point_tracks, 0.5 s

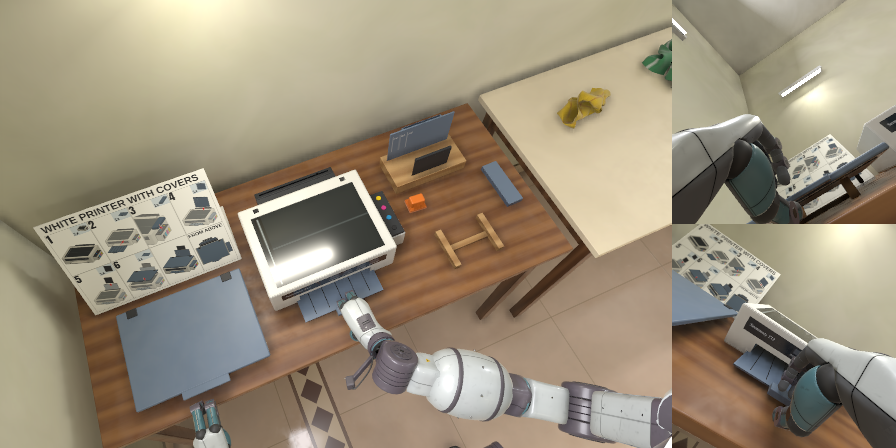R 37 245 1229, -12 17 98, -37 -92 11, 25, tips 21 36 153, 29 82 154, 6 80 155. L -310 418 1114, -37 -67 65, 12 66 74, 16, tips 21 -9 153, 29 -44 130, 7 -47 128. Base. Camera 1251, -1 -46 -89
0: (356.7, 317.9, 1.112)
1: (352.5, 324.5, 1.227)
2: (346.1, 308.4, 1.232)
3: (0.021, 0.036, 0.153)
4: (0.029, 0.082, 0.154)
5: (0.006, 0.080, 0.155)
10: (214.8, 448.1, 1.036)
11: (207.1, 401.6, 1.128)
12: (202.2, 395.9, 1.101)
13: (0.021, -0.009, 0.153)
14: (0.029, -0.044, 0.130)
15: (0.007, -0.047, 0.128)
base: (0.000, 0.000, 0.000)

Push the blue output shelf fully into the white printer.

0: (351.7, 309.7, 1.140)
1: (346.1, 312.3, 1.257)
2: (342.0, 302.0, 1.259)
3: (0.021, 0.043, 0.153)
4: (0.029, 0.074, 0.155)
5: (0.006, 0.070, 0.155)
10: (214.8, 448.0, 1.037)
11: (207.0, 401.4, 1.128)
12: (202.1, 395.7, 1.101)
